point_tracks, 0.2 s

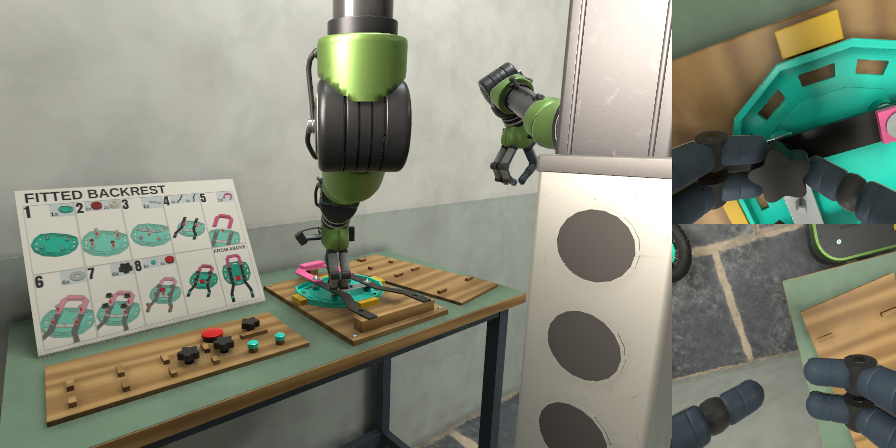R 429 -94 1023, 0 98 20, -90 9 -43, 23, tips 0 -20 129, 12 20 131, -12 20 131. L -3 136 926, 0 98 19, -20 -18 96, 19, tips 0 19 129, 12 -18 129, -12 -17 129. Base. Camera 355, 0 -98 -19
0: (518.7, 132.3, 0.999)
1: (521.1, 183.2, 1.032)
2: (508.1, 184.1, 1.014)
3: (0.000, -0.020, 0.129)
4: (0.012, 0.020, 0.131)
5: (-0.012, 0.020, 0.131)
10: (333.7, 231.8, 0.903)
11: (332.0, 283.2, 0.945)
12: (335.6, 289.2, 0.907)
13: (0.000, 0.019, 0.129)
14: (0.012, -0.018, 0.129)
15: (-0.012, -0.017, 0.129)
base: (0.000, 0.000, 0.000)

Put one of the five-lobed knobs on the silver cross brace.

0: (518.7, 132.3, 0.999)
1: (521.0, 183.2, 1.032)
2: (508.1, 184.1, 1.014)
4: (0.012, 0.019, 0.131)
5: (-0.012, 0.019, 0.131)
10: (333.8, 232.6, 0.903)
11: (330.1, 283.8, 0.946)
12: (337.9, 290.4, 0.904)
13: (0.000, 0.023, 0.129)
14: (0.012, -0.022, 0.129)
15: (-0.012, -0.021, 0.129)
